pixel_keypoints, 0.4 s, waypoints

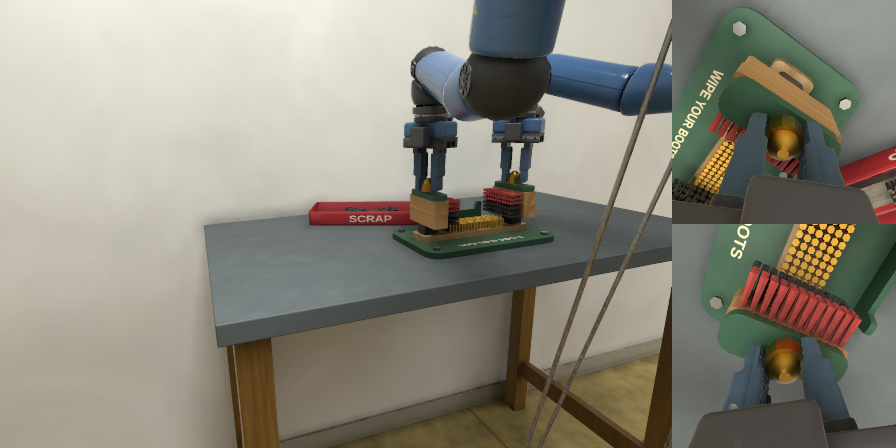R 392 -105 906, 3 97 24, -80 -12 59, 27. L 189 -81 841, 3 97 25, -69 -16 71, 27. Base. Camera 1083, -3 -97 -25

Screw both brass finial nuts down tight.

R681343500680429496672425504 L593348500591437501592441499 B500500500
